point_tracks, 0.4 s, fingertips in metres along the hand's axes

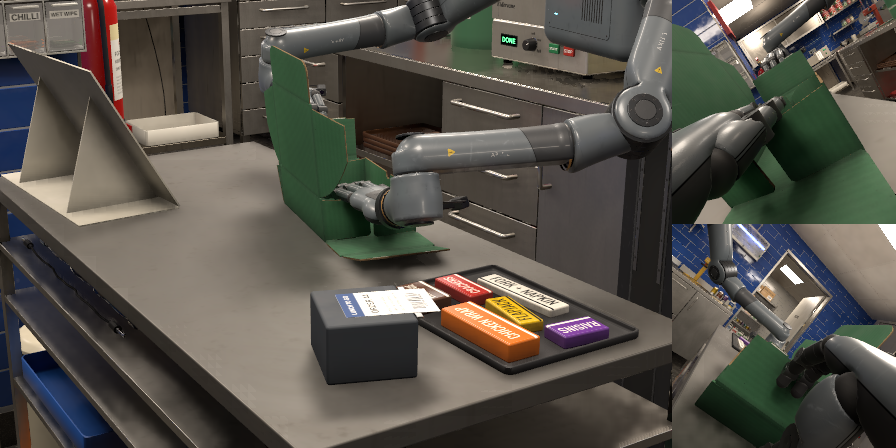R -43 -166 2079, 19 92 -33, 24 -37 -90, 59, tips 17 9 124, 27 84 125, 6 85 125, -16 85 121. L 60 21 1787, -12 68 72, 46 69 -56, 28, tips 59 -103 74, 33 -143 97, 6 -153 102, -22 -144 97. Base. Camera 1404, -1 -95 -30
0: (301.1, 81.0, 2.119)
1: (308.1, 145.4, 2.115)
2: (317.5, 126.9, 2.043)
3 thumb: (0.017, 0.009, 0.124)
4 index: (0.027, 0.084, 0.125)
5 middle: (0.006, 0.085, 0.125)
6 ring: (-0.016, 0.085, 0.121)
10: (383.0, 184.5, 1.700)
11: (378.6, 246.1, 1.773)
12: (364.6, 225.8, 1.800)
13 thumb: (0.059, -0.103, 0.074)
14 index: (0.033, -0.143, 0.097)
15 middle: (0.006, -0.153, 0.102)
16 ring: (-0.022, -0.144, 0.097)
base: (0.000, 0.000, 0.000)

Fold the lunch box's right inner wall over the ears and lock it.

0: (302.7, 90.2, 2.063)
1: (311.5, 155.7, 2.050)
2: (320.5, 134.1, 1.981)
3 thumb: (0.017, 0.008, 0.124)
4 index: (0.028, 0.084, 0.125)
10: (384.7, 192.6, 1.705)
11: (380.9, 255.1, 1.776)
12: (366.2, 234.0, 1.805)
13 thumb: (0.062, -0.101, 0.075)
14 index: (0.034, -0.143, 0.096)
